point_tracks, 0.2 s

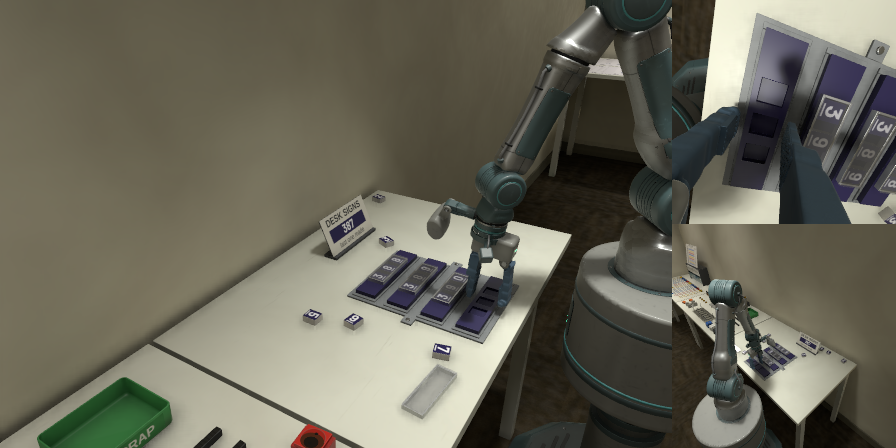R 297 142 1162, -8 87 49, -84 -32 44, 54. Base. Camera 678, -1 -90 -44
0: (485.2, 241.4, 1.104)
1: (490.1, 295.8, 1.146)
2: (457.3, 282.9, 1.179)
base: (0.000, 0.000, 0.000)

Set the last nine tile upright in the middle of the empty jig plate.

0: (478.0, 230.2, 1.087)
1: (483.6, 285.2, 1.131)
2: (449.4, 274.1, 1.158)
